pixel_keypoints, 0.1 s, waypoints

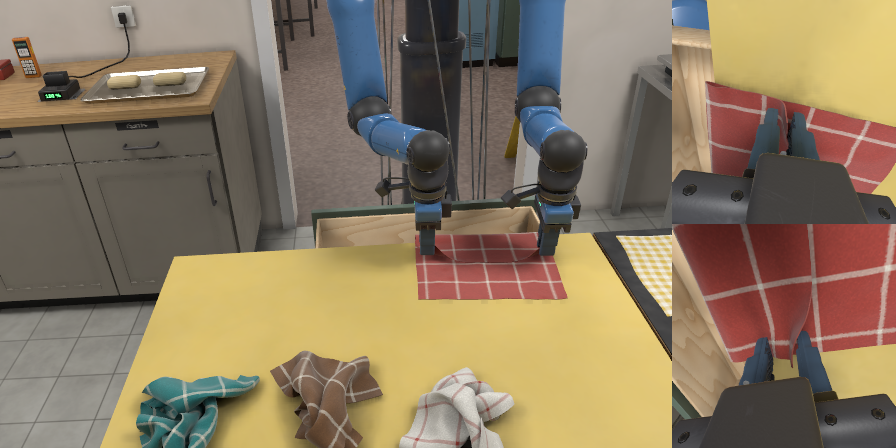R 187 40 1242, 8 78 62, -7 62 -78, 26. L 421 44 1209, 8 78 63, -7 63 -77, 14. Base. Camera 1547, -7 -84 -54

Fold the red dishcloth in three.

R590458499589515502591542495 L716459500710543494705519505 B500499500
